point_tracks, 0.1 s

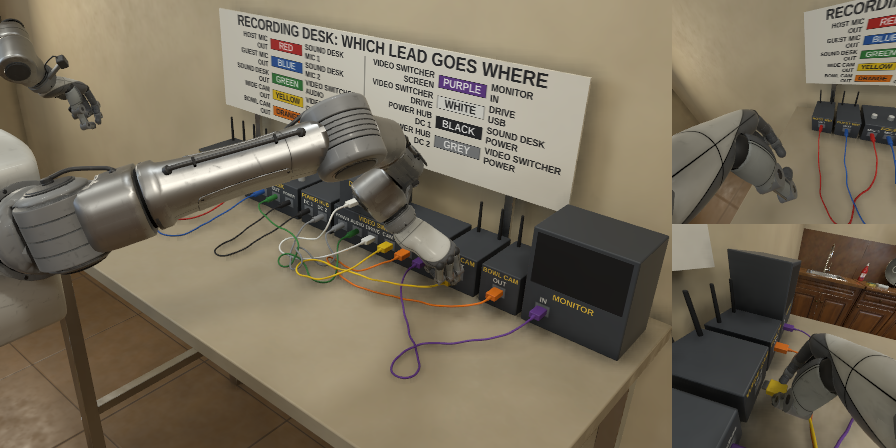R 218 104 1337, 29 69 66, 67 34 -66, 6, tips 16 36 134, 17 66 135, 7 49 67, -11 46 60. L -565 -232 1592, 42 82 39, -5 45 -89, 7, tips 17 -34 122, 18 -68 123, 7 -47 80, -11 -43 71. Base. Camera 1609, 0 -89 -45
0: (433.5, 234.5, 1.257)
1: (440.3, 273.2, 1.345)
2: (450.5, 278.4, 1.328)
3: (0.016, 0.036, 0.134)
4: (0.017, 0.066, 0.135)
5: (0.007, 0.049, 0.067)
6: (-0.011, 0.046, 0.060)
10: (65.6, 78.4, 1.545)
11: (92.9, 126.2, 1.580)
12: (97.1, 122.5, 1.604)
13: (0.017, -0.034, 0.122)
14: (0.018, -0.068, 0.123)
15: (0.007, -0.047, 0.080)
16: (-0.011, -0.043, 0.071)
base: (0.000, 0.000, 0.000)

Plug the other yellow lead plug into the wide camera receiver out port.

0: (432.6, 234.8, 1.256)
1: (440.5, 274.1, 1.342)
2: (448.4, 278.1, 1.329)
3: (0.020, 0.050, 0.130)
4: (0.019, 0.052, 0.131)
5: (0.007, 0.049, 0.068)
10: (65.5, 78.4, 1.544)
11: (92.8, 126.2, 1.580)
12: (96.9, 122.5, 1.604)
16: (-0.011, -0.044, 0.070)
